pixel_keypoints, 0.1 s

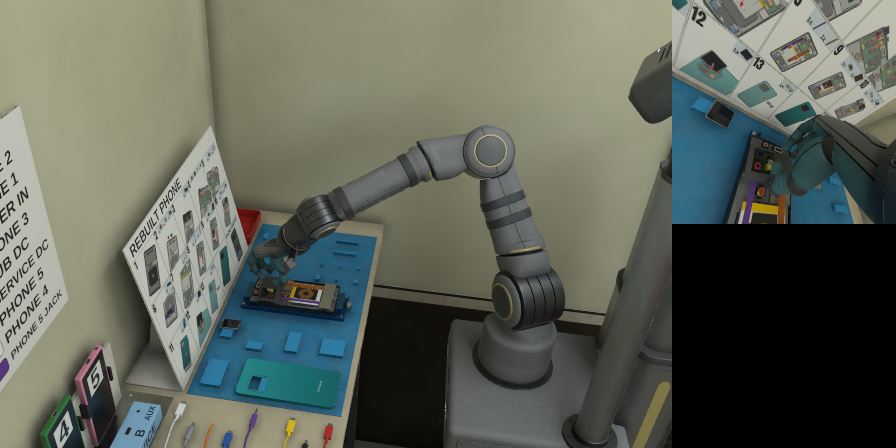R -131 113 1365, -2 83 56, -84 -32 44, 10, tips 15 23 90, 15 54 92, 5 37 62. Base. Camera 928, 3 -82 -57

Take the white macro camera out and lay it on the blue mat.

R431510501437588500429580501t499499499i501493497m500500500 B500500500
